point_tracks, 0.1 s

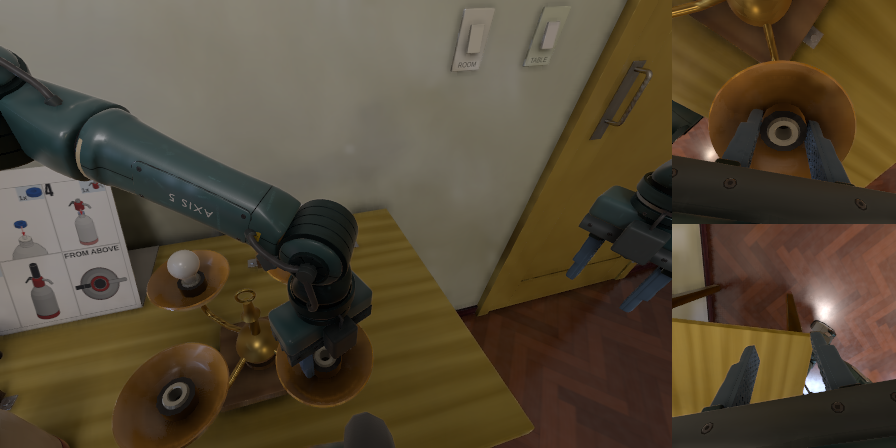R 353 80 397, 0 77 64, 57 52 -63, 54. L -16 177 405, 0 77 64, 81 -37 45, 44. Base. Camera 528, 0 -77 -63
0: (665.4, 211.8, 0.320)
1: (571.7, 266.4, 0.420)
2: (635.1, 302.8, 0.374)
10: (321.2, 300.0, 0.328)
11: (342.3, 340.9, 0.419)
12: (303.2, 367.8, 0.390)
base: (0.000, 0.000, 0.000)

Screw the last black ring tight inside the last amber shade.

0: (666.3, 211.6, 0.320)
1: (572.2, 266.2, 0.420)
2: (635.7, 302.7, 0.373)
10: (323.7, 300.8, 0.327)
11: (347.6, 353.3, 0.405)
12: (303.3, 357.3, 0.401)
